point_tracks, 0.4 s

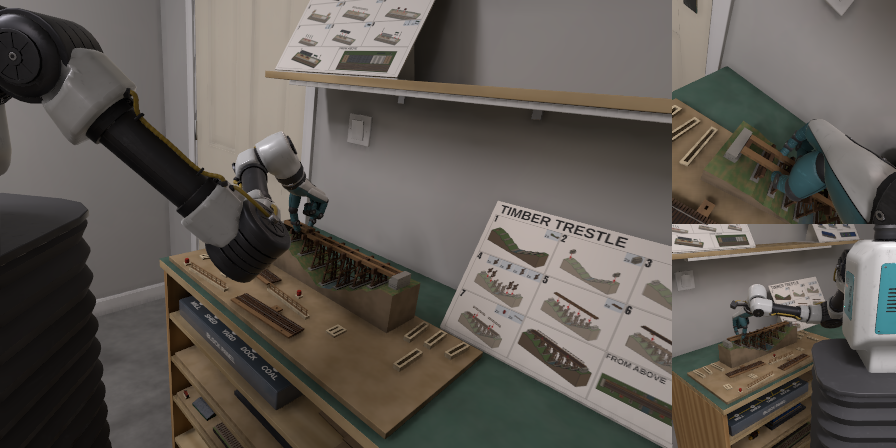R -80 5 996, -11 93 36, 72 -18 67, 13, tips 15 28 124, 16 68 125, 7 45 62, -10 43 56, -22 42 51. Base. Camera 462, 9 -94 -32
0: (307.0, 178.5, 0.953)
1: (297.9, 226.1, 0.985)
2: (308.2, 223.7, 1.007)
3: (0.015, 0.028, 0.124)
4: (0.016, 0.068, 0.125)
5: (0.007, 0.045, 0.062)
6: (-0.010, 0.043, 0.056)
7: (-0.022, 0.042, 0.051)
base: (0.000, 0.000, 0.000)

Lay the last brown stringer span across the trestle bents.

0: (306.4, 181.6, 0.956)
1: (299.5, 228.4, 0.993)
2: (305.6, 226.9, 1.006)
3: (0.017, 0.043, 0.119)
4: (0.018, 0.052, 0.121)
6: (-0.010, 0.043, 0.055)
